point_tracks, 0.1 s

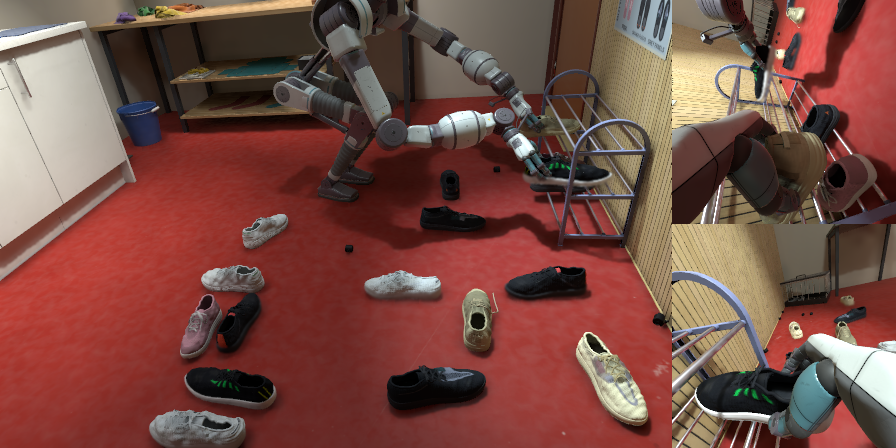R 794 -208 1774, 73 67 13, -32 52 -79, 65, tips 21 17 153, 29 100 155, 5 104 154. L 924 -454 2157, 77 58 29, 7 -52 85, 61, tips 21 -16 153, 30 -97 154, 6 -96 154. Base. Camera 1109, -11 -85 -51
0: (522.8, 146.3, 1.758)
1: (543.9, 163.5, 1.808)
2: (544.6, 173.0, 1.740)
3: (0.021, 0.017, 0.153)
4: (0.029, 0.100, 0.155)
5: (0.005, 0.104, 0.154)
10: (518.4, 107.7, 2.123)
11: (532.9, 121.5, 2.192)
12: (538.0, 127.5, 2.123)
13: (0.021, -0.016, 0.153)
14: (0.030, -0.097, 0.154)
15: (0.006, -0.096, 0.154)
base: (0.000, 0.000, 0.000)

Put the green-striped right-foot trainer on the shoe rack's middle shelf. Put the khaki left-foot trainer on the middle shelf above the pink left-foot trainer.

0: (531.7, 147.1, 1.751)
1: (552.5, 165.3, 1.796)
2: (553.3, 173.2, 1.740)
3: (0.022, 0.024, 0.153)
4: (0.029, 0.096, 0.155)
5: (0.005, 0.102, 0.154)
10: (525.7, 108.1, 2.120)
11: (540.2, 122.8, 2.183)
12: (544.6, 127.7, 2.126)
13: (0.021, -0.023, 0.153)
14: (0.030, -0.092, 0.154)
15: (0.006, -0.094, 0.154)
